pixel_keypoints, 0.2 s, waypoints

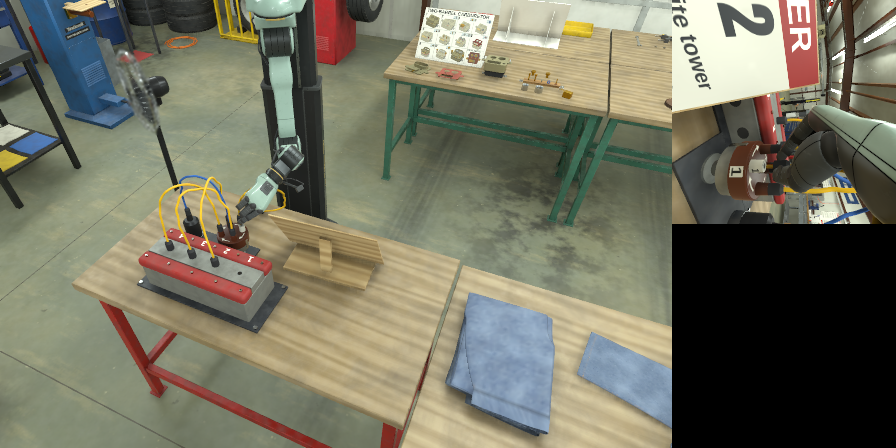R -316 -21 1537, -71 55 44, -12 51 -85, 4, tips 17 38 149, 22 68 151, 8 55 75, -14 52 67. Base. Camera 1186, -2 -74 -67

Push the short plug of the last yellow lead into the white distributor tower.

R429460501407489498406492503t505522494i503480493m500500500r500500500 B500500500
